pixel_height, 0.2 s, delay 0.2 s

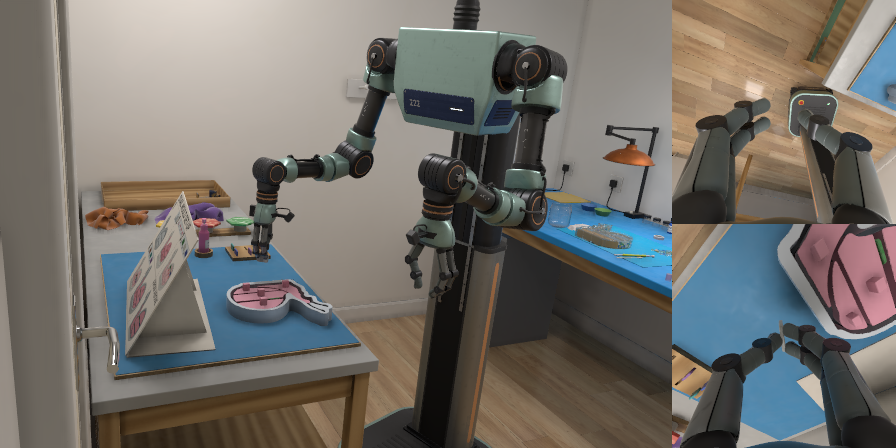R -164 576 1593, -3 100 -3, -23 -4 -97, 0, tips 0 -10 145, 12 6 147, -12 8 147. L 223 455 1134, 0 100 0, -67 0 74, 30, tips 0 24 146, 12 -23 147, -12 -23 147. Base. Camera 691, 2 29 96, 100 -8 0

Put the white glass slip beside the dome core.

R261266113501454498500t500510495i500491496m500493497 L427285235500500500499t500501500i500500500m500500500 B500500500
